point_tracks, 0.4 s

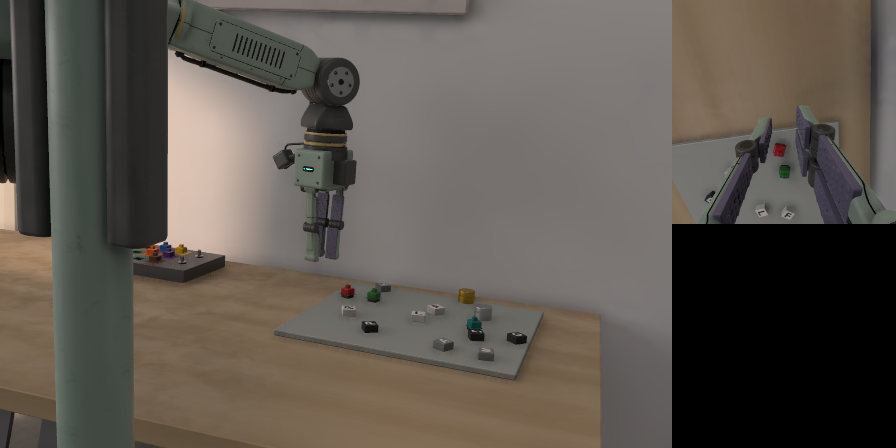R -26 35 1122, -7 98 18, 51 -12 85, 25. Base. Camera 1027, 6 -98 -18
0: (322.8, 166.8, 1.101)
1: (309.8, 248.4, 1.103)
2: (325.7, 244.0, 1.141)
base: (0.000, 0.000, 0.000)

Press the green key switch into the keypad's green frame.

0: (377.3, 182.7, 1.059)
1: (362.9, 267.3, 1.062)
2: (379.2, 262.5, 1.099)
